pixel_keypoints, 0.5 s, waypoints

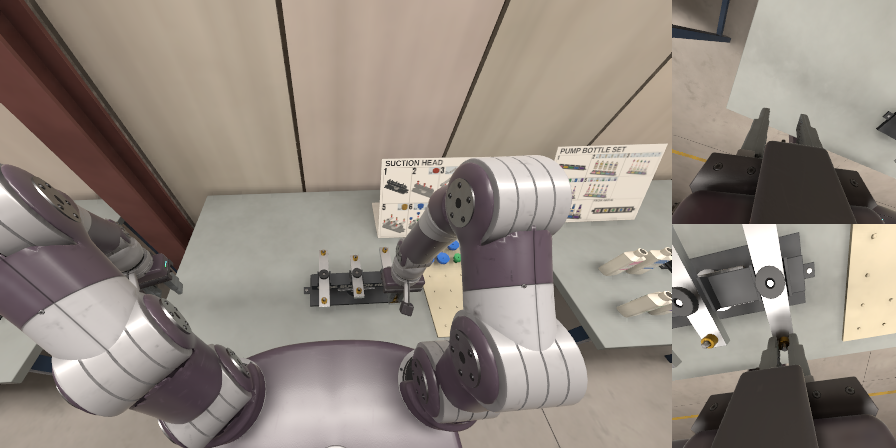R 167 202 690, 0 63 77, 100 -4 3, 16. L -430 171 625, 0 63 78, 94 -27 21, 40. Base. Camera 784, 0 -63 -78

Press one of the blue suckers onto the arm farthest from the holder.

R567574497549604497567603498 L303564500 B500500500
